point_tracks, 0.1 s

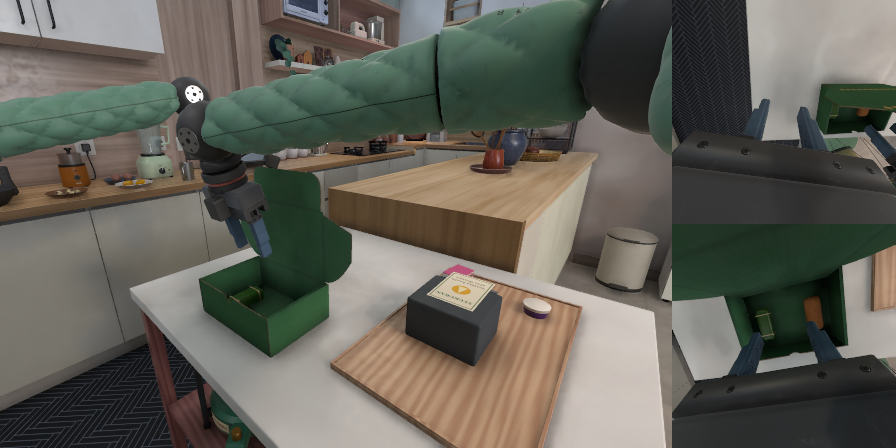R -153 38 573, 18 85 50, 77 19 -61, 62. L -292 -90 768, 18 94 30, 61 13 -78, 40. Base. Camera 364, -1 -95 -31
0: (228.5, 184.3, 0.513)
1: (238.6, 239.0, 0.598)
2: (265.8, 249.2, 0.548)
10: (200.7, 136.8, 0.732)
11: (220.0, 187.1, 0.745)
12: (212.3, 186.0, 0.791)
base: (0.000, 0.000, 0.000)

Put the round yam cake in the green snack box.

0: (255.2, 172.7, 0.478)
1: (262.4, 232.5, 0.562)
2: (293.8, 242.6, 0.513)
10: (201.0, 136.8, 0.732)
11: (220.2, 187.1, 0.745)
12: (212.5, 186.1, 0.792)
